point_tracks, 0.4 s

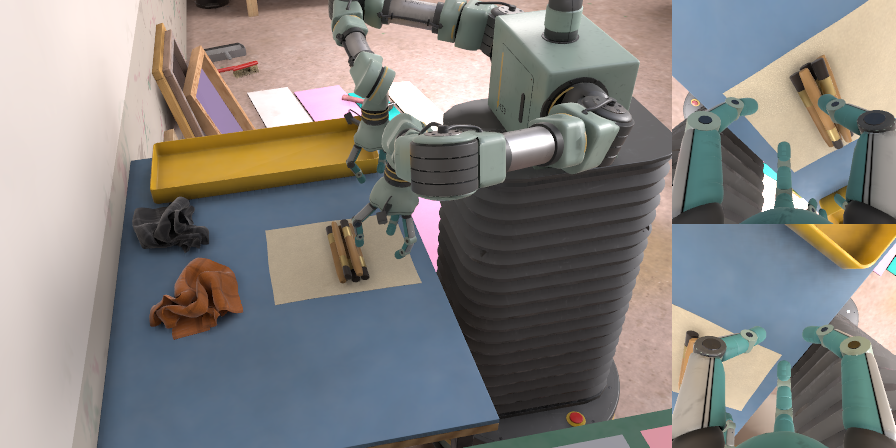R 92 -111 1567, 5 78 62, 99 -14 10, 48, tips 0 -32 147, 28 16 146, -28 16 147. L 99 33 1374, -13 79 59, -98 0 -21, 74, tips 0 51 147, 36 -21 147, -36 -21 147. Base. Camera 961, -5 -78 -62
0: (374.3, 129.5, 1.492)
1: (360.5, 176.6, 1.563)
2: (389.6, 172.7, 1.570)
3: (0.000, -0.032, 0.147)
4: (0.028, 0.016, 0.146)
5: (-0.028, 0.016, 0.147)
10: (394.9, 190.8, 1.303)
11: (361.6, 239.6, 1.365)
12: (406.2, 239.5, 1.384)
13: (0.000, 0.051, 0.147)
14: (0.036, -0.021, 0.147)
15: (-0.036, -0.021, 0.147)
base: (0.000, 0.000, 0.000)

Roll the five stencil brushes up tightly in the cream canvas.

0: (377.0, 135.4, 1.478)
1: (363.0, 182.7, 1.549)
2: (392.3, 178.7, 1.556)
10: (398.6, 194.3, 1.299)
11: (374.1, 244.1, 1.366)
12: (408.4, 242.1, 1.378)
13: (0.000, 0.037, 0.147)
14: (0.028, -0.016, 0.147)
15: (-0.028, -0.016, 0.147)
